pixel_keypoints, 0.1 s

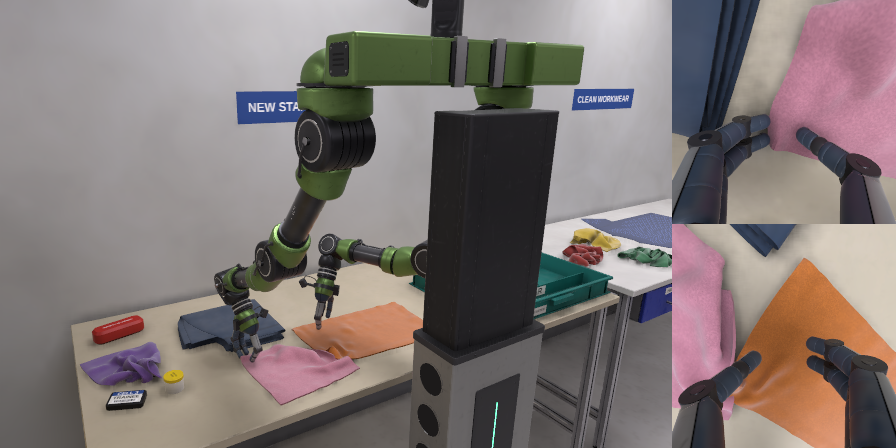R -45 303 1565, -9 90 42, 25 -39 89, 49, tips 0 -34 145, 12 32 147, -12 32 147. L -268 399 1486, -1 96 29, 73 21 -66, 27, tips 0 22 143, 12 -23 145, -12 -22 145. Base. Camera 815, 0 -96 -28

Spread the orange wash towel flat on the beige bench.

R488592500481650498488630503t500500500i500500500m500500500 L411642499416698501409691497t500493498i500506499m500507499 B500500500
